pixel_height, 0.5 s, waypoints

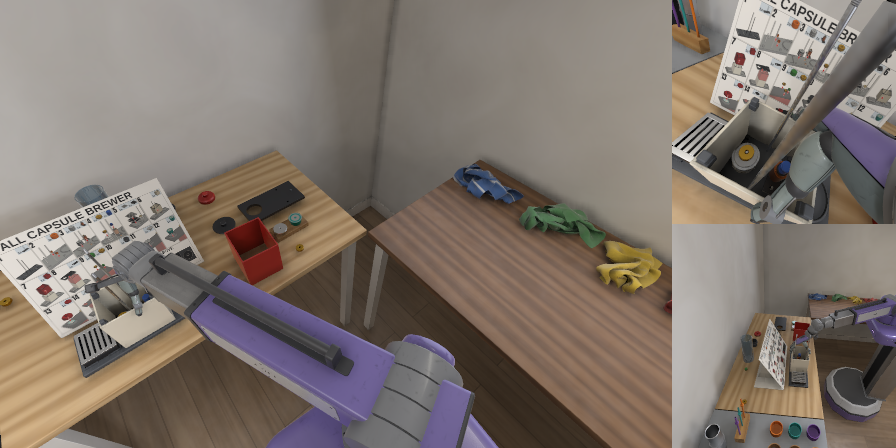R -538 764 424, -16 96 -24, -62 9 78, 93, tips 16 -22 117, 22 109 115, 5 107 121, -12 114 114, -28 112 90. Base. Camera 894, 0 75 66, 100 0 0

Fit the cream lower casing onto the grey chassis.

R130295129500500501499t494523506i500487504m500484502r500498501l500497503 B500500500
